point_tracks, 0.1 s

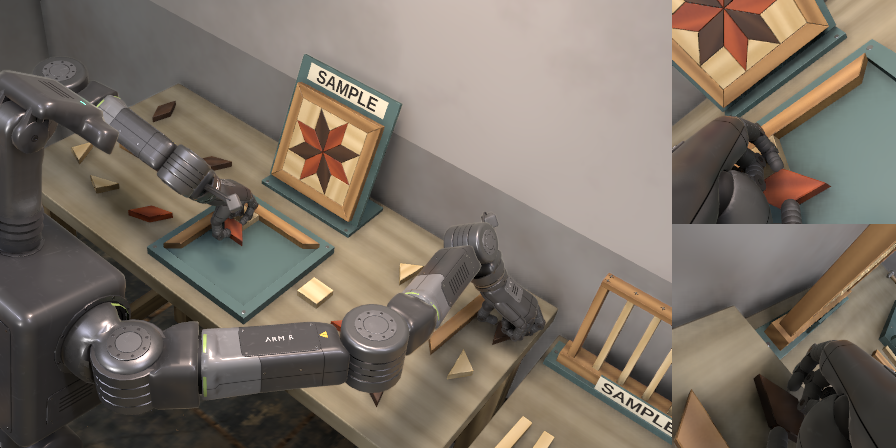R 311 193 1428, -9 71 70, 94 29 -18, 22, tips 17 21 106, 17 73 107, 6 43 74, -10 40 65, -22 39 59. L -199 12 1525, -7 75 65, -62 48 -62, 17, tips 18 -24 107, 18 -68 108, 6 -45 63, -10 -43 56, -22 -41 51. Base. Camera 1074, 10 -74 -67
0: (521.3, 285.4, 1.344)
1: (493.3, 324.6, 1.431)
2: (516.0, 331.9, 1.424)
3: (0.017, 0.021, 0.106)
4: (0.017, 0.073, 0.107)
5: (0.006, 0.043, 0.074)
6: (-0.010, 0.040, 0.065)
7: (-0.022, 0.039, 0.059)
10: (232.5, 181.0, 1.447)
11: (226.8, 233.9, 1.514)
12: (240.1, 224.7, 1.537)
13: (0.018, -0.024, 0.107)
14: (0.018, -0.068, 0.108)
15: (0.006, -0.045, 0.063)
16: (-0.010, -0.043, 0.056)
17: (-0.022, -0.041, 0.051)
base: (0.000, 0.000, 0.000)

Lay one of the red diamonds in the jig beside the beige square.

0: (521.3, 285.3, 1.344)
1: (492.7, 324.3, 1.432)
2: (516.6, 332.0, 1.424)
3: (0.016, 0.019, 0.107)
4: (0.016, 0.075, 0.107)
5: (0.006, 0.044, 0.074)
6: (-0.009, 0.040, 0.066)
7: (-0.021, 0.039, 0.060)
10: (232.5, 180.9, 1.447)
11: (229.5, 231.9, 1.519)
12: (237.4, 226.5, 1.532)
13: (0.018, -0.032, 0.104)
14: (0.018, -0.059, 0.105)
16: (-0.010, -0.044, 0.056)
17: (-0.021, -0.041, 0.051)
